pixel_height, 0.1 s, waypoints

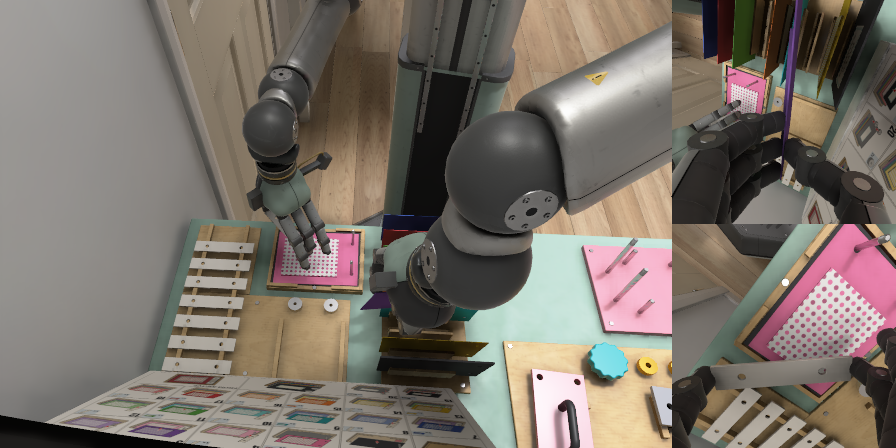R -97 713 497, 1 100 -1, 65 -1 -76, 104, tips 0 -63 145, 23 78 145, 0 58 147, -23 78 145. L 64 525 270, -14 92 35, 7 37 -93, 0, tips 0 7 144, 23 -7 146, 0 -7 146, -23 -7 146. Base. Camera 783, -1 82 58, 100 2 0

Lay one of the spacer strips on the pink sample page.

R322233076500546499485t500518502i500500500m500473500r500501499 L377297275512471518501t500485492i500508496m500507497r500507497 B501500500
